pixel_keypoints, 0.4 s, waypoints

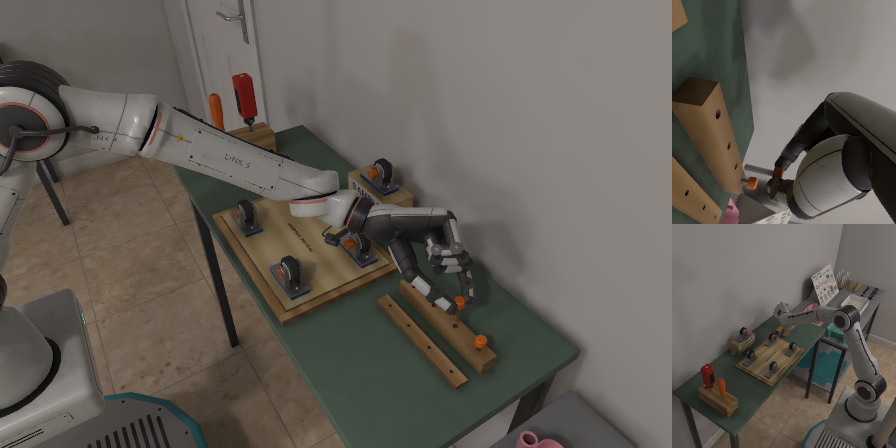R 196 119 758, 45 84 -30, 89 -39 23, 2, tips 22 50 176, 22 82 178, 9 64 89, -14 60 79, -31 60 72. Base. Camera 665, -3 -78 -62

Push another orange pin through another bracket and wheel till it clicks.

R585499470613601486623596485t503528489i505473488m500499500r500500500l501499501 B500500500
